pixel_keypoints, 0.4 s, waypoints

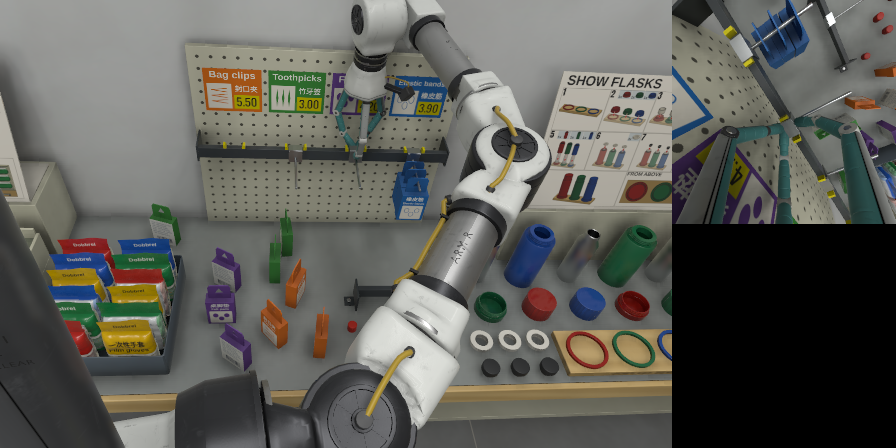R 42 -164 1075, -9 62 78, -84 38 -40, 9, tips 0 -5 198, 20 12 199, -4 2 199. Base. Camera 925, 9 -69 -72

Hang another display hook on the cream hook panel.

R526316503522382501515387505t500501498i497497498m504497497 B500500500
